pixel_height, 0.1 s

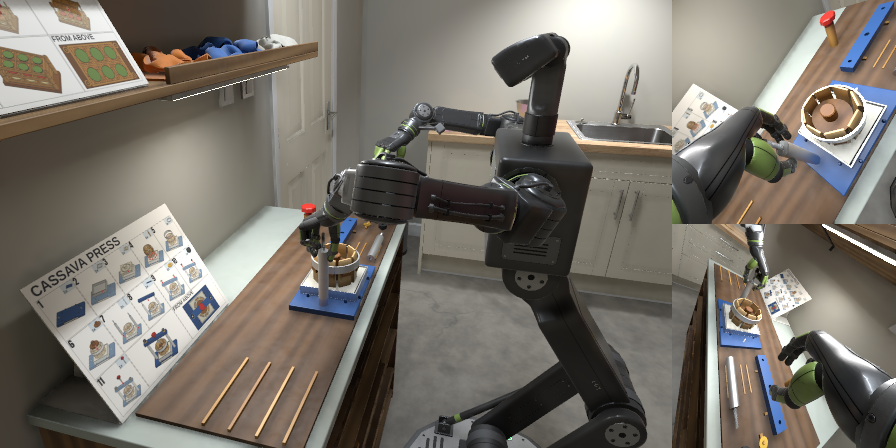R 159 456 1420, -22 96 -16, -75 -27 -60, 40, tips 15 19 124, 23 75 125, 7 75 125, -10 40 66, -21 40 59. L -28 528 1021, 1 100 -1, 73 -2 -69, 29, tips 15 -25 124, 24 -69 125, 7 -69 125, -10 -41 66, -21 -39 60. Base. Camera 699, 0 40 91, 100 0 0

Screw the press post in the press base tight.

R386173242500500500499t500500500i500501500r500500500l500500499 L322253171499454501499t500500500i500499500m500500500l499500500 B500500500
